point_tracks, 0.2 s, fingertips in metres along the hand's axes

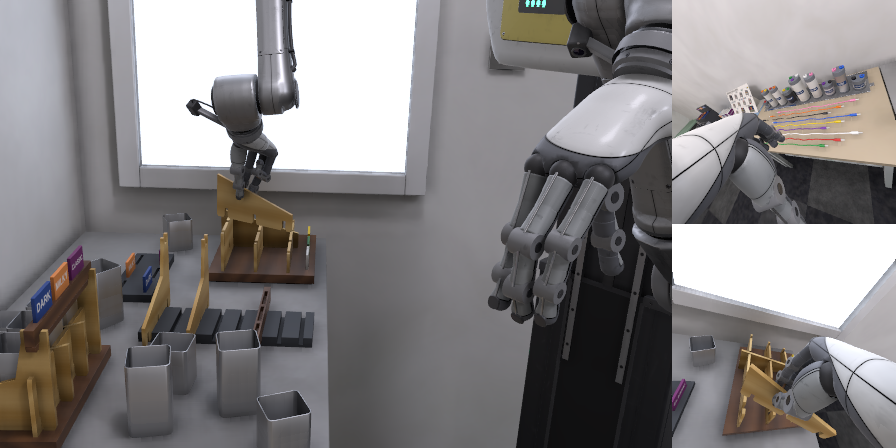R -180 -65 1349, -22 89 39, 44 -27 86, 1, tips 17 41 134, 26 58 135, 7 58 135, -11 46 60. L 165 37 506, -3 95 31, 75 -18 63, 104, tips 9 10 133, 25 -112 135, 6 -113 135, -11 -113 131. Base. Camera 560, 4 -95 -31
0: (253.2, 131.6, 1.302)
1: (239.6, 191.1, 1.340)
2: (245.6, 188.6, 1.358)
3 thumb: (0.017, 0.041, 0.134)
4 index: (0.026, 0.058, 0.135)
5 middle: (0.007, 0.058, 0.135)
6 ring: (-0.011, 0.046, 0.060)
10: (584.7, 109.4, 0.468)
11: (603.2, 255.5, 0.545)
12: (510.6, 294.4, 0.467)
13 thumb: (0.009, 0.010, 0.133)
14 index: (0.025, -0.112, 0.135)
15 middle: (0.006, -0.113, 0.135)
16 ring: (-0.011, -0.113, 0.131)
base: (0.000, 0.000, 0.000)

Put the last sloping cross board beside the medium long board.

0: (255.0, 126.2, 1.330)
1: (241.0, 185.0, 1.364)
2: (245.1, 182.6, 1.382)
3 thumb: (0.018, 0.054, 0.129)
4 index: (0.024, 0.051, 0.132)
5 middle: (0.007, 0.051, 0.131)
10: (584.7, 109.5, 0.468)
11: (603.2, 255.6, 0.545)
12: (510.6, 294.6, 0.467)
